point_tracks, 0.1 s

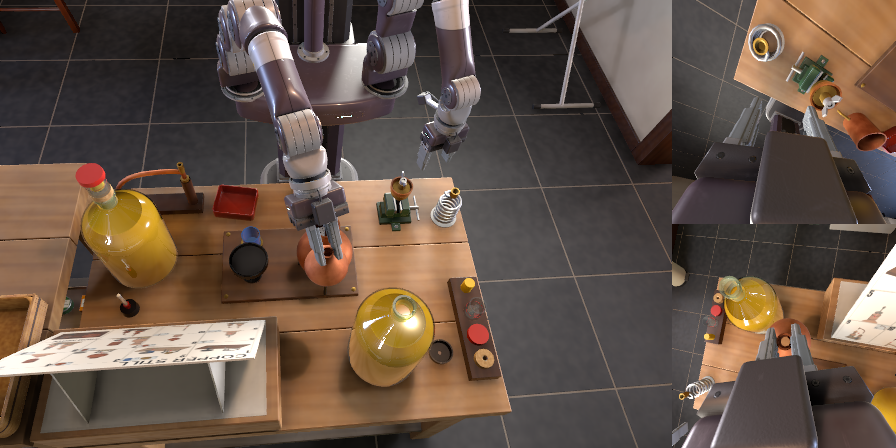R -14 53 842, 20 88 42, -91 33 -25, 22. L 244 -161 1169, -7 50 86, -92 31 -25, 61. Base. Camera 1813, 6 -51 -86
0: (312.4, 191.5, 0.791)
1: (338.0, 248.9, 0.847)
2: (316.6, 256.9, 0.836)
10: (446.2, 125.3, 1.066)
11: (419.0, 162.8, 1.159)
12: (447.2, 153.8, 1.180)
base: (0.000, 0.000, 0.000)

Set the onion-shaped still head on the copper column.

0: (315.3, 161.3, 0.792)
1: (338.5, 221.1, 0.847)
2: (321.4, 227.3, 0.839)
10: (446.2, 125.3, 1.066)
11: (419.0, 162.8, 1.159)
12: (447.1, 153.9, 1.179)
